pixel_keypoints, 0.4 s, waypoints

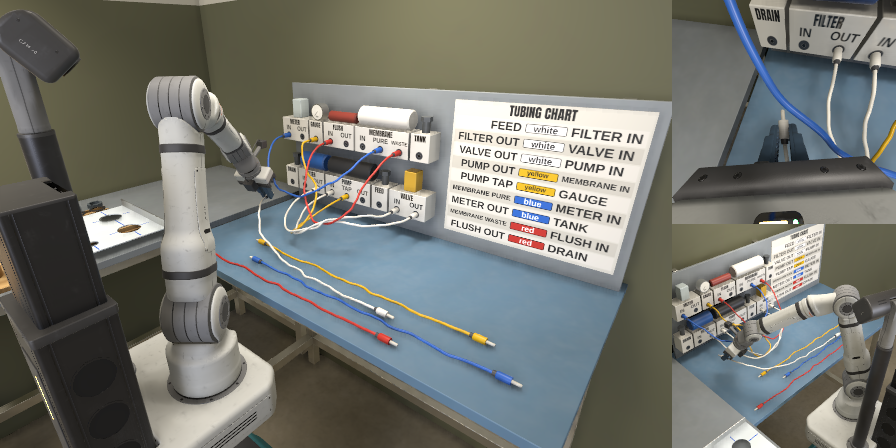R -221 -96 1306, 25 51 83, 92 14 -36, 13. Camera 531, -2 -92 -40

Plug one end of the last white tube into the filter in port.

R432412559447445549452447550
